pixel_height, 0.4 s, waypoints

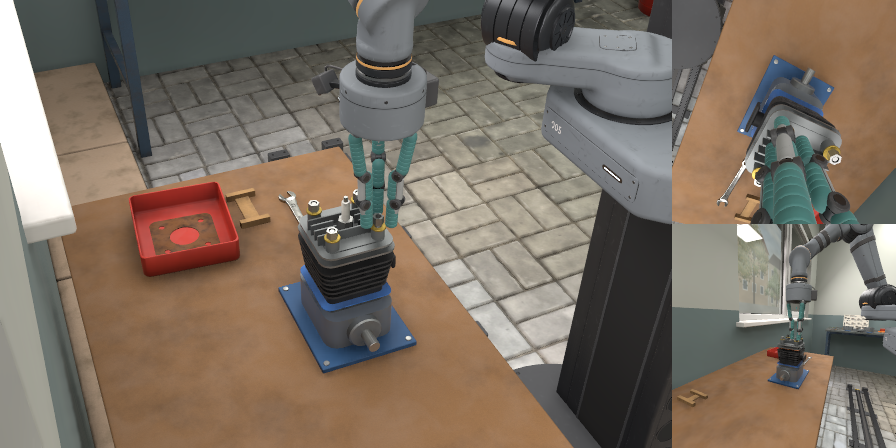R 53 653 879, 0 100 1, 5 1 -100, 21. Base. Camera 852, 0 61 80, 100 0 0

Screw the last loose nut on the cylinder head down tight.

R377212199500500500480
